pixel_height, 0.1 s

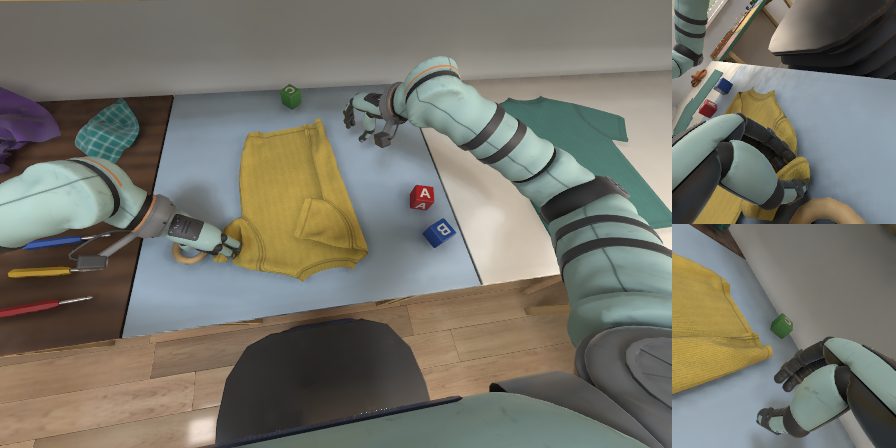R 62 372 399, -12 98 14, -61 -18 77, 30, tips 13 18 105, 17 60 105, 3 61 105. L -201 424 125, 0 100 0, -100 0 10, 19, tips 13 -24 104, 18 -55 105, 3 -55 105. Base. Head -9 49. Camera 439, 4 91 41, 100 -4 0

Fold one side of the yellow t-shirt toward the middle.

R355129067500500500499t500500500m500500500 L221252013500500500501t500500500i500500500m500501500 B500500500
